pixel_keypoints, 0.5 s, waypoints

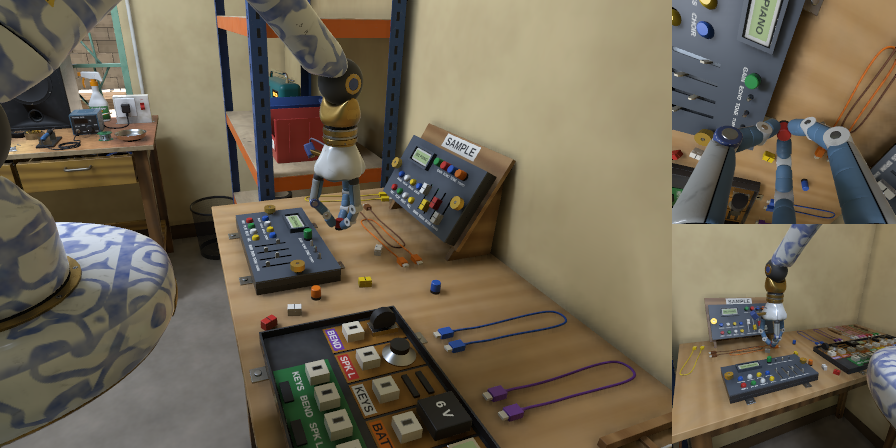R 6 -8 820, 0 90 45, 99 -7 15, 11, tips 0 -13 146, 12 7 146, -12 7 146. Base. Camera 426, 1 -90 -43

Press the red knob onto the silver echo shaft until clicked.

R475403492470496492481494490t500512494i485491491m515491491 B500500499
